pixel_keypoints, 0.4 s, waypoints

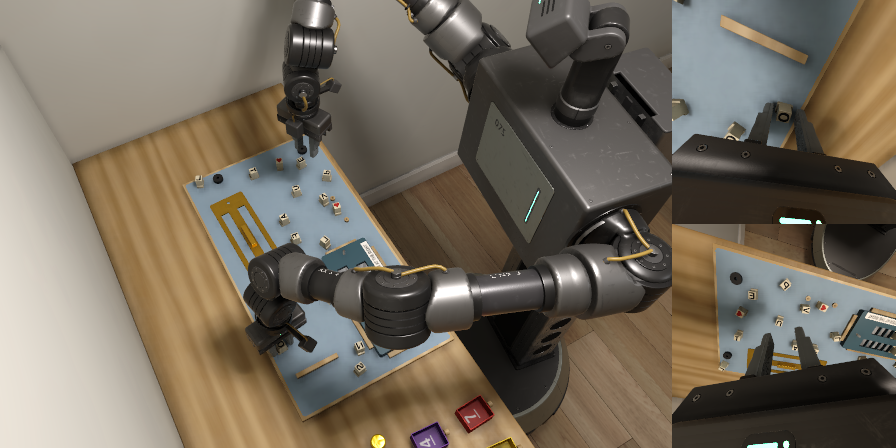R -66 -171 1385, 1 55 84, 82 47 -32, 31. L -114 248 1277, 2 55 84, -79 52 -32, 31. Base. Camera 2061, -1 -54 -84

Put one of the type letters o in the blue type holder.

R467328500461377500479392500 L438642500440683504448674497 B500500500
